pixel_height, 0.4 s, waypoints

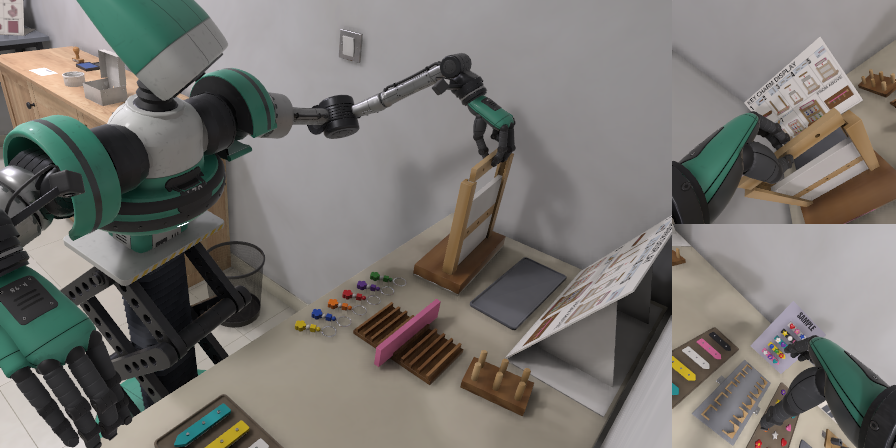R -230 421 347, 0 100 0, 85 0 -53, 96, tips 15 -12 123, 21 106 124, 4 106 125, -13 107 122, -28 104 102. L 378 447 1053, 12 99 -9, -76 15 64, 4, tips 16 -39 122, 24 -59 125, 7 -58 125, -10 -43 56, -22 -42 51. Base. Camera 738, 3 52 85, 100 -6 0

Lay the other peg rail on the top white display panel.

R079389316500500500500 L489165274500500501496t503473486i497517493m499516492r500500500l500500500 B500500500
